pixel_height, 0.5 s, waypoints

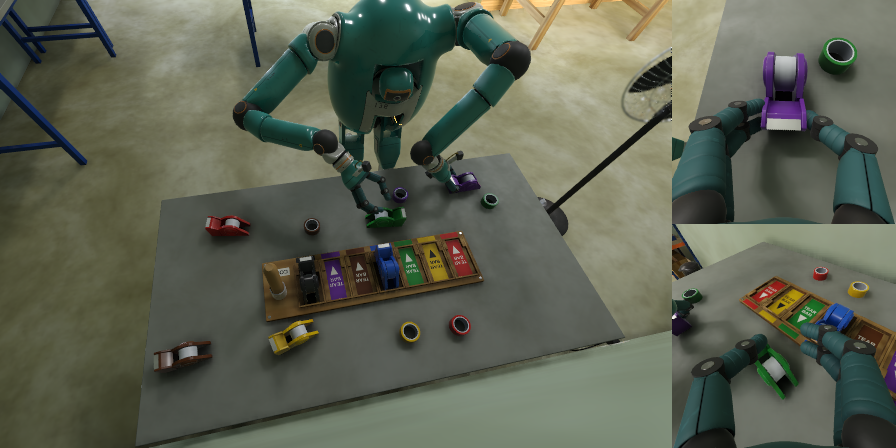R 152 738 501, 71 50 -49, -57 1 -82, 37, tips 0 -27 145, 12 26 147, -12 26 146. L 429 837 660, 67 73 13, 19 0 -98, 39, tips 0 28 145, 12 -28 146, -12 -28 146. Base. Camera 879, 2 87 50, 100 -3 0

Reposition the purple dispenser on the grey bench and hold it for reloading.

R380202141500500500499t500500500i500500500m500500500 L451173075503508505485t500475491i500520494m500520494 B500500500
